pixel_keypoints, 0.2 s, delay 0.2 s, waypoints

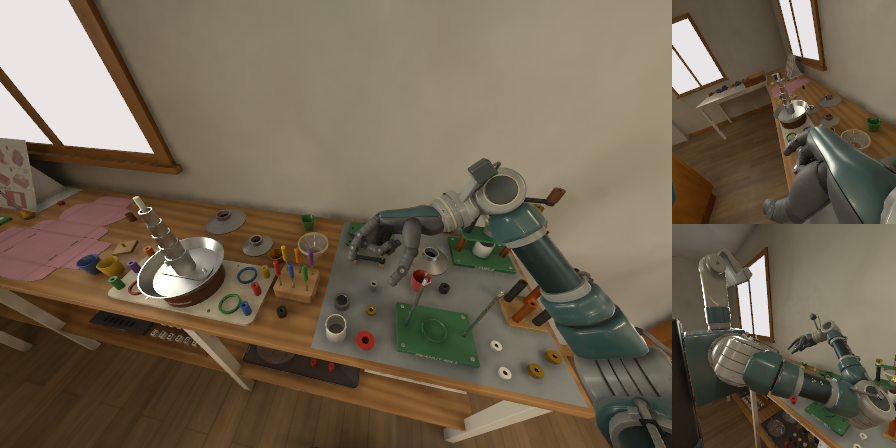R 62 70 378, -51 86 -9, -77 -41 49, 43, tips 15 7 124, 15 87 125, 6 43 74, -10 40 66, -21 39 60. Base. Camera 606, 0 -75 -66

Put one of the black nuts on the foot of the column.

R569471501566587467509537531t500481499i509519499m499554552r500500499l500500500 B500500500
